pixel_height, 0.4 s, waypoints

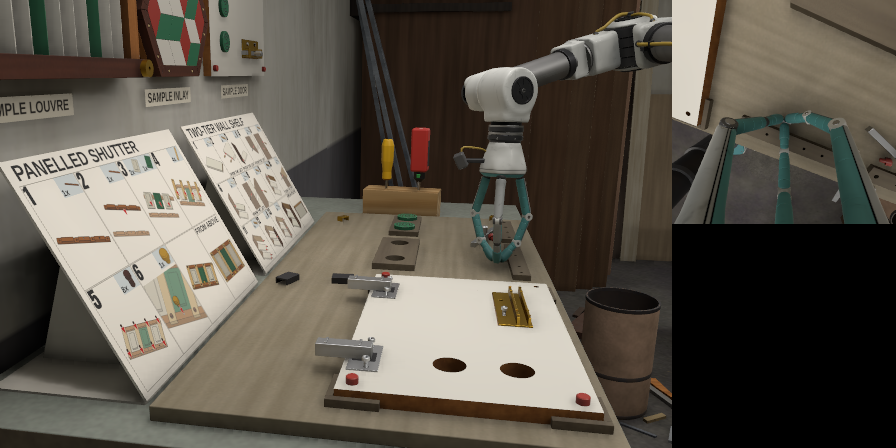R 292 319 1102, -2 100 -7, 31 8 95, 4, tips 0 -8 199, 8 4 199, -7 5 200. Base. Camera 360, 0 23 97, 100 -1 0

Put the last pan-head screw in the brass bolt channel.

R506246055459500514497t500501499i498499500m502499499 B500500500
